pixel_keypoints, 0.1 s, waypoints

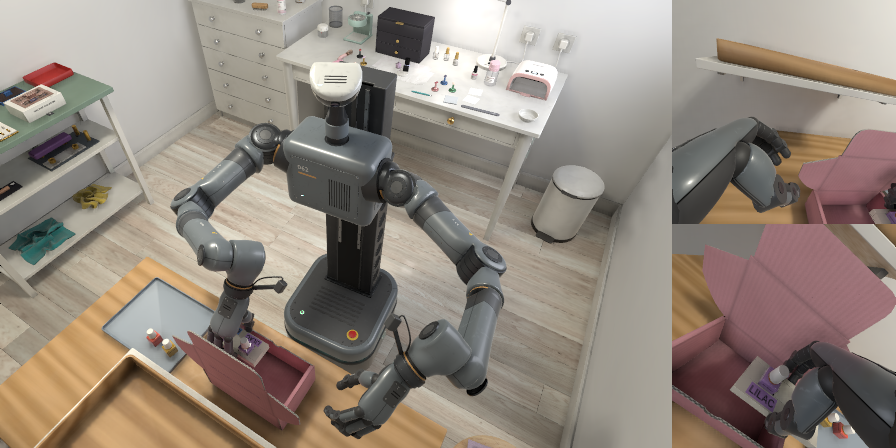R -226 271 997, 3 64 77, -51 67 -54, 52, tips 17 13 124, 27 81 125, 6 81 125, -16 80 121. L 5 327 797, -70 27 66, 32 -71 63, 35, tips 17 -21 123, 26 -73 124, 6 -72 124, -15 -73 121. Base. Camera 1047, 0 -68 -74

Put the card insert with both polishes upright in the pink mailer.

R401645488419666485403696492t501510499i500494500m500498500r500498500 L551757500506736501496783496t500500500i500500500m500501500r500499500 B500500500
